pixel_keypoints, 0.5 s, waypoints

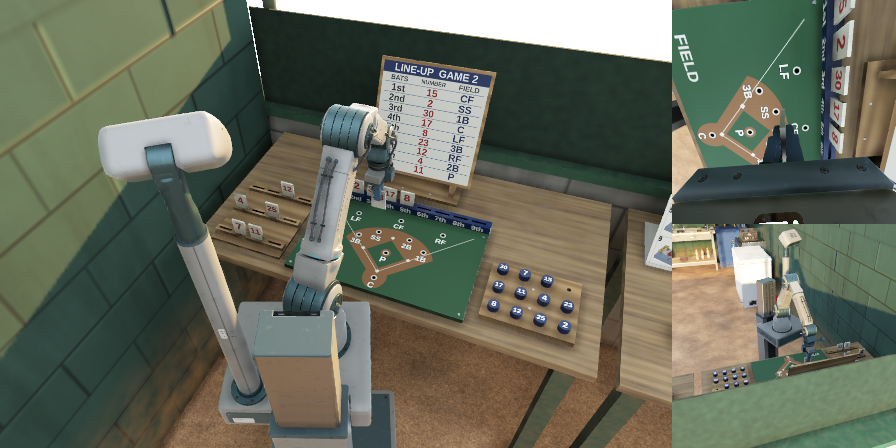R 131 -88 1527, 5 70 71, 41 -66 63, 5. Base. Camera 1990, -5 -70 -71

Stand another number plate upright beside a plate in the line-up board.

R585407524583453525583448521 B500500500
